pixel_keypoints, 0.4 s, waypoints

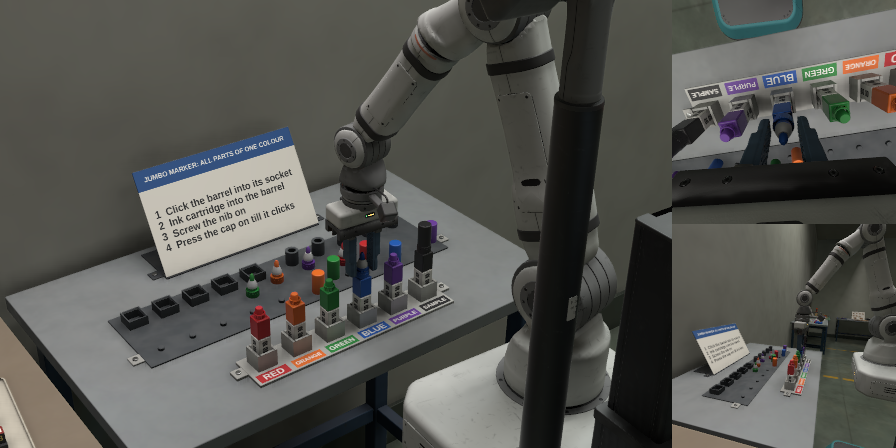R 42 68 1744, 1 87 49, -86 26 -44, 30. Base. Camera 1036, -1 -87 -49

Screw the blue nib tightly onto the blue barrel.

R525465500534555499516564501
